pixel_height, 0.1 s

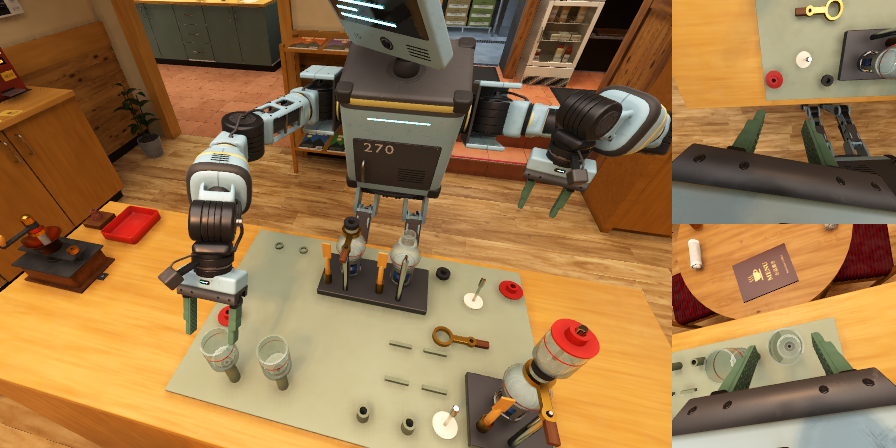R -234 545 303, -11 87 -49, -97 1 24, 74. L 437 460 547, -1 100 0, -87 0 49, 52. Base. Camera 750, -1 68 73, 100 1 0

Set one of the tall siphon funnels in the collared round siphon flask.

R211332201500500501500 L537206290 B500500500
